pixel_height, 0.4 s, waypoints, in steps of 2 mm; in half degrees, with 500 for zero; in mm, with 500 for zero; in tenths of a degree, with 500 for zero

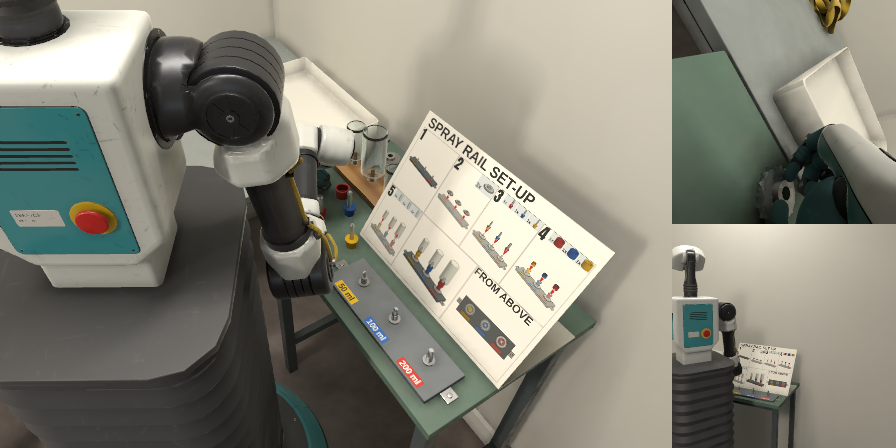R -44 843 941, 22 95 24, -73 0 68, 10, tips 17 28 107, 18 63 108, 6 43 74, -10 40 66, -21 39 60. Base. Camera 1631, 0 72 69, 100 0 0

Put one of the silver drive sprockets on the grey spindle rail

R316180395500500500490t500505497i501495497m500500496r500500497l501500497 B500500500
